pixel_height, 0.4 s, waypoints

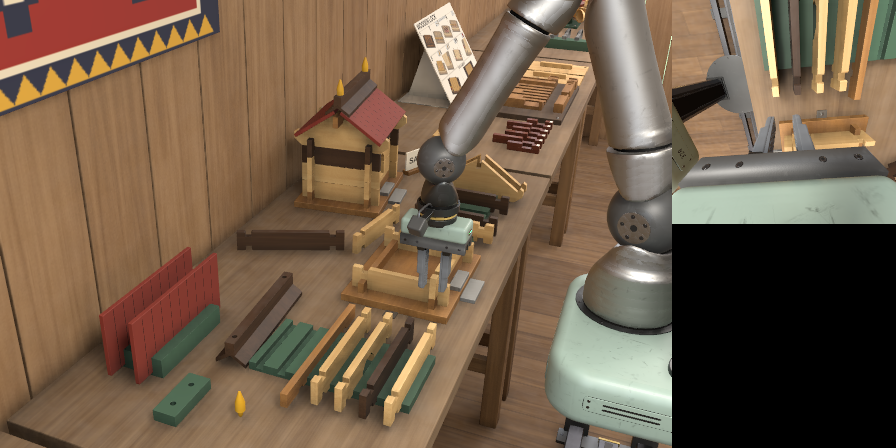R 172 671 1132, 0 100 0, -92 0 40, 24. Base. Camera 787, 0 45 90, 100 -1 0

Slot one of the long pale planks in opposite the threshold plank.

R412342083499500500500
